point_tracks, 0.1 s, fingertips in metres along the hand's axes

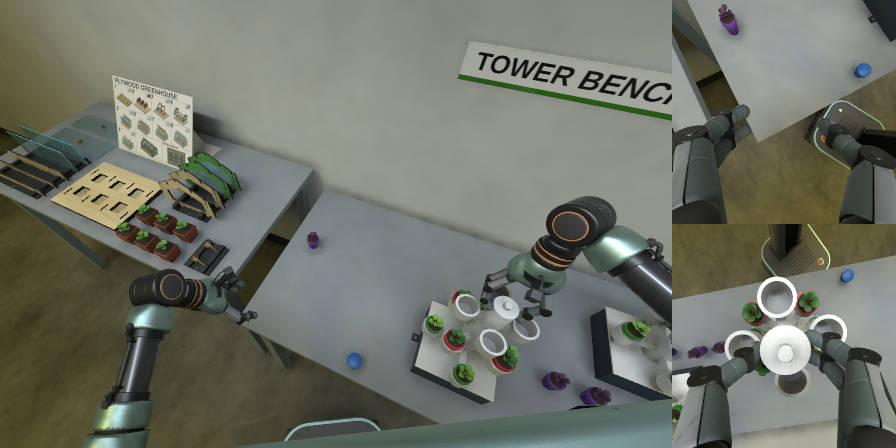R 351 175 604, -14 77 63, -85 -42 33, 41, tips 0 -29 145, 12 30 146, -12 29 147. L -235 194 744, 41 31 86, 57 65 -50, 76, tips 0 47 145, 12 -45 147, -12 -46 147. Base. Head -5 52. Camera 1634, 0 -61 -79
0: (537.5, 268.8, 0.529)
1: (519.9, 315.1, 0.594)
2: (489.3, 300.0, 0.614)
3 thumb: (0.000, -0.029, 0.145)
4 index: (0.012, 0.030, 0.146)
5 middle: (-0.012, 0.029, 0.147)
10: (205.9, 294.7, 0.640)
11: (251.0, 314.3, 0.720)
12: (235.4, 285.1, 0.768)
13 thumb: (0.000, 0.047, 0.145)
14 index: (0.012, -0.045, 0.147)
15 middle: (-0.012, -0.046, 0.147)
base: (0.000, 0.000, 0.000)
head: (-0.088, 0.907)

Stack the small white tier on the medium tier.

0: (536.2, 270.2, 0.532)
1: (515.1, 314.3, 0.599)
2: (491.9, 302.9, 0.615)
3 thumb: (0.000, -0.002, 0.135)
4 index: (0.012, 0.008, 0.140)
5 middle: (-0.012, 0.008, 0.140)
10: (205.9, 294.7, 0.640)
11: (251.0, 314.4, 0.719)
12: (235.3, 285.1, 0.768)
14 index: (0.012, -0.046, 0.147)
15 middle: (-0.012, -0.045, 0.146)
